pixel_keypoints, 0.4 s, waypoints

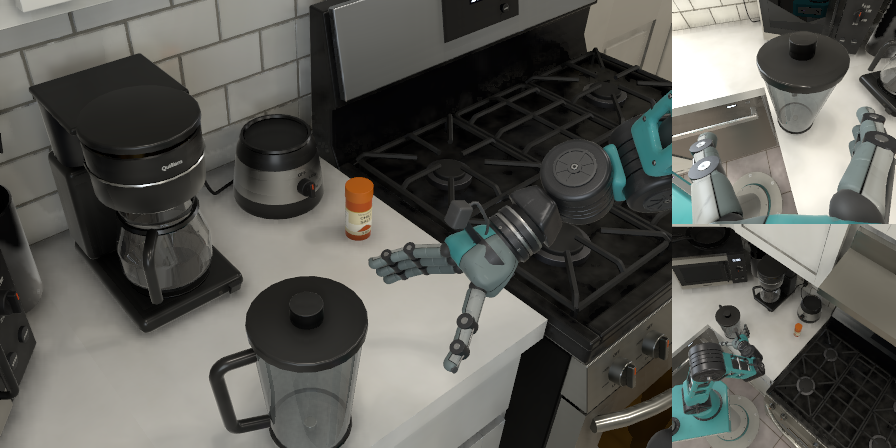R 84 99 795, -77 63 7, -42 -59 69, 106, tips 0 -76 114, 19 75 116, 0 75 116, -19 75 116. Camera 763, 0 -78 -63

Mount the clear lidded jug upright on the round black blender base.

R639555559584711562534601557t500504502i500498502m500498502r500498502
